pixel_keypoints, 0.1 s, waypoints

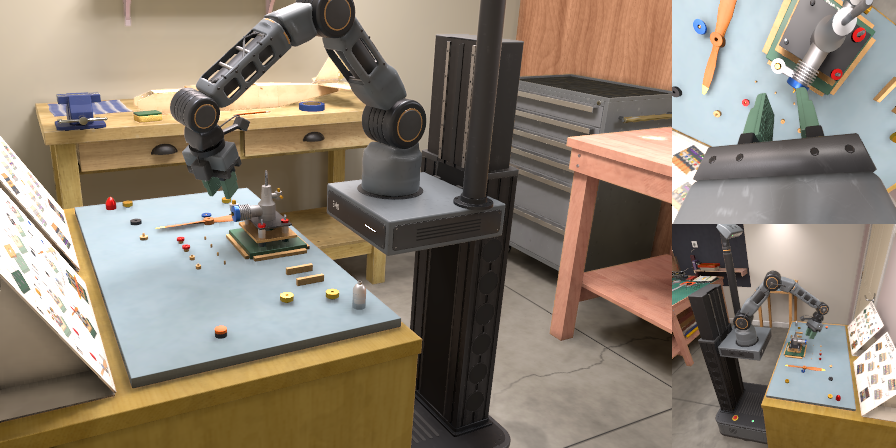R -234 -75 1340, 15 73 67, 91 16 -39, 31. Base. Camera 550, 2 -94 -34

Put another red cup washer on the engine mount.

R328435511344493515362500510 B500500500
